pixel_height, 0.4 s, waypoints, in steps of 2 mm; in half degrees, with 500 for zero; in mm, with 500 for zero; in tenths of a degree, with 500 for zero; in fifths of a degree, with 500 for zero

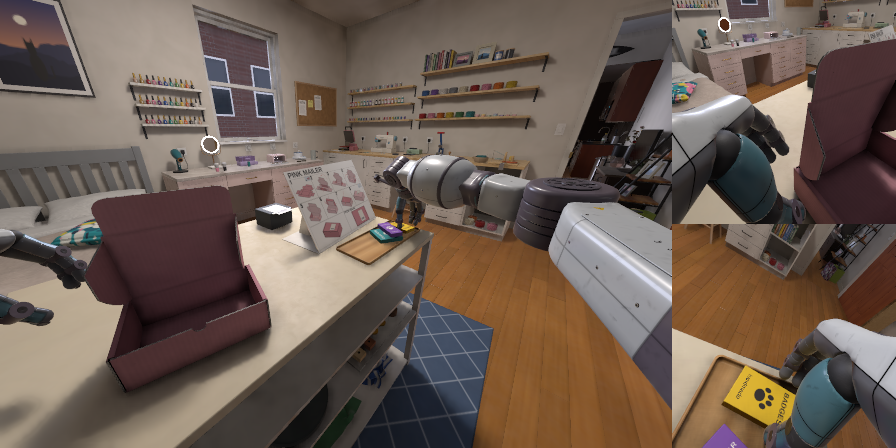R 295 357 867, -1 100 0, 81 1 59, 62, tips 21 17 153, 30 99 155, 6 99 155. L -444 239 285, 45 86 25, 31 12 -94, 62, tips 22 -16 153, 30 -99 155, 6 -99 154. Base. Head -28 23. Camera 1197, 0 39 92, 100 0 0

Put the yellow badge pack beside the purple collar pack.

R405224415500499500501t500500501i500501500m500500500 L056292479500500500500t500500500i500500500m500500500 B500500500 E500500
